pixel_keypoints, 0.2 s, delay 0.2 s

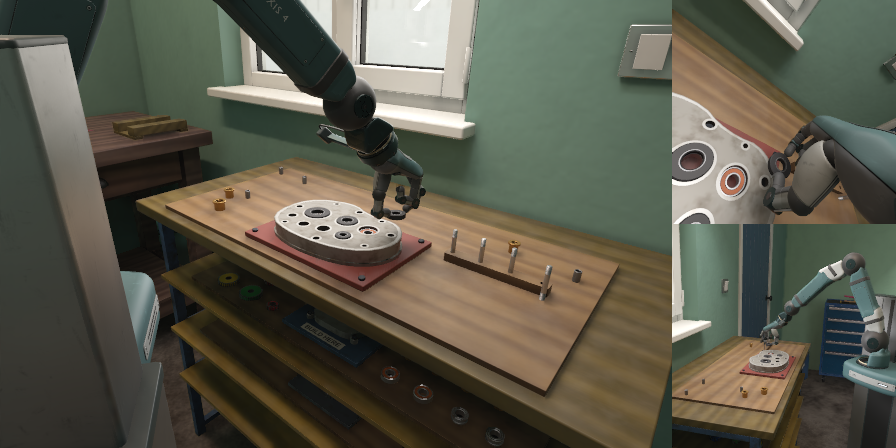R 108 -13 762, 0 91 41, 85 -21 47, 17, tips 17 24 106, 17 69 108, 6 44 65. Base. Camera 385, 1 -91 -41

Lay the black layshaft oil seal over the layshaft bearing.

R537402522529500525540497516t500502499i501496499m500500500 B500500500
